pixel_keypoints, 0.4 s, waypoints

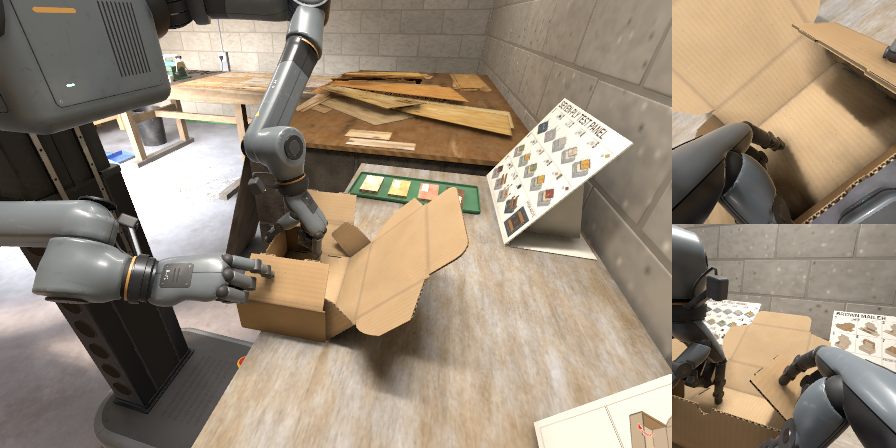R -148 98 528, 45 38 81, 89 -21 -40, 44, tips 17 5 124, 27 88 124, 6 44 75, -13 40 67. L -89 57 685, -40 72 56, -88 -46 -4, 72, tips 18 12 122, 29 -109 122, 6 -44 75, -13 -40 67. Base. Camera 454, 0 -85 -53

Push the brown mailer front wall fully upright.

R362556528404597513432590518t500500500i500499501m500500500r500500499 L479482510441529509472554510t499496500i500503502m500500500r500501500 B500500501
